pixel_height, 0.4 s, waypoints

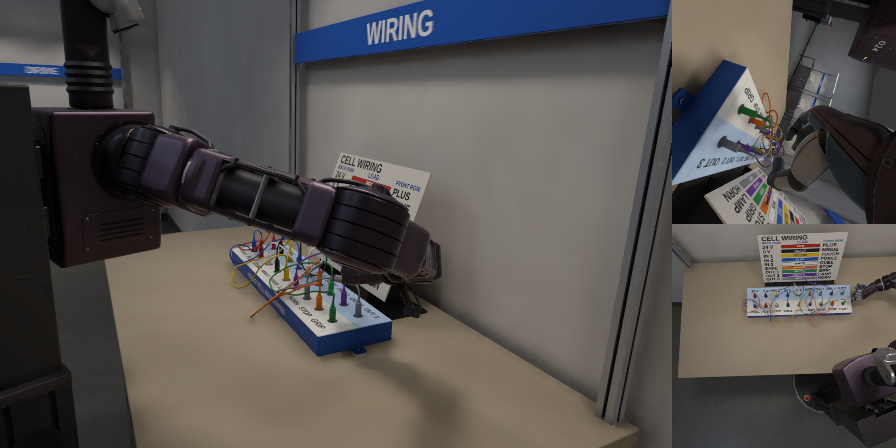R 54 343 900, 4 47 88, -100 0 4, 16, tips 14 20 91, 14 60 91, 5 37 62, -9 34 55, -18 33 50. Base. Camera 481, 1 25 97, 100 -3 0

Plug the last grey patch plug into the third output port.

R337245213500500500519t499488503i498513503m500500500r500500500l501500501 B500500500
